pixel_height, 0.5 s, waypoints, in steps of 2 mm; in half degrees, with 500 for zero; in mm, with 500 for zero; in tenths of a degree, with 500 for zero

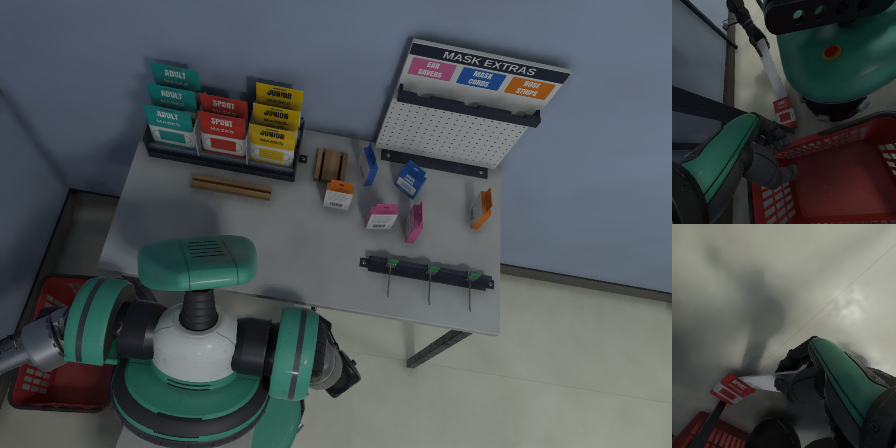R 29 1877 425, -91 40 6, 40 91 0, 0, tips 16 41 123, 22 55 124, 5 55 125, -12 53 122, -27 54 109. L -501 1685 343, -26 97 -4, -95 -26 -20, 31, tips 15 -24 125, 21 -70 125, 4 -69 125, -12 -69 121, -28 -72 110. Base. Camera 2043, 12 91 40, 99 -13 0

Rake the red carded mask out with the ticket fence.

R273326084500500500501t498526487i498483492m500496498r501495497l500500500 L100334178500500500497t500497500i500501500m500501500r500501500l500501500 B500500500
